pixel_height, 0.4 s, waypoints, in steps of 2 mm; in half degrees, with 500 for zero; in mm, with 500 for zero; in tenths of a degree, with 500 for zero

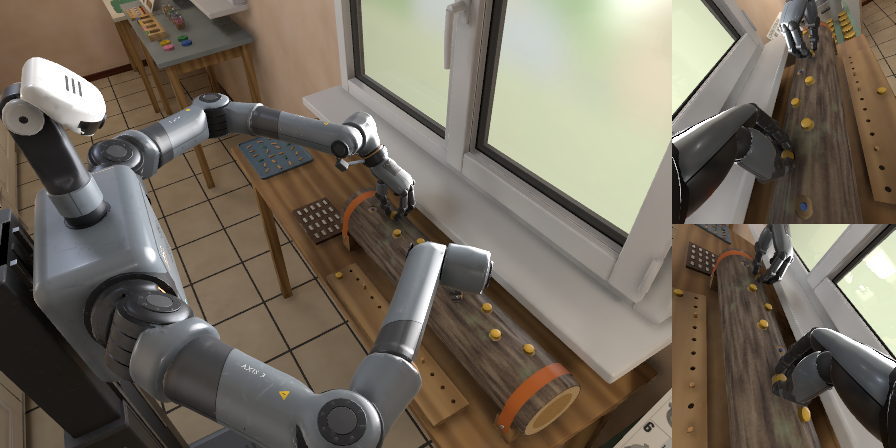R 175 772 622, 4 100 3, 25 -4 97, 11, tips 17 32 124, 25 59 125, 6 60 125, -13 40 62. L 70 771 880, -4 100 -2, -87 -2 50, 11, tips 16 -32 124, 25 -59 125, 6 -60 125, -13 -41 61. Base. Camera 1802, -6 67 74, 100 10 0

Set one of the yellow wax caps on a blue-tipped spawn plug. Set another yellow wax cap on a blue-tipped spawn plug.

R456290515500500500505t500497500i500503500m500503500r500500501 L393211515500500500505t500502500i500497500m500497500r500500500 B500500500
